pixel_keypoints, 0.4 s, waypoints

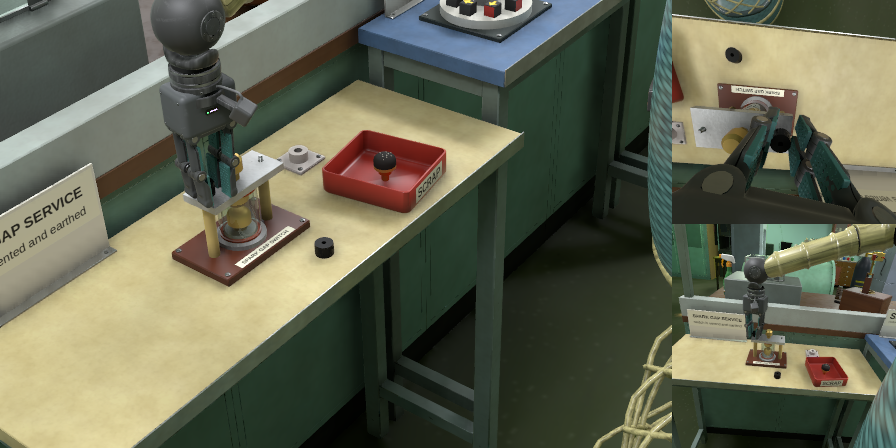R -163 -53 1449, 5 82 57, -77 39 -50, 24. Base. Camera 918, -6 -82 -58

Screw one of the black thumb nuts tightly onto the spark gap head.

R353318499372440490358440507 B500500500
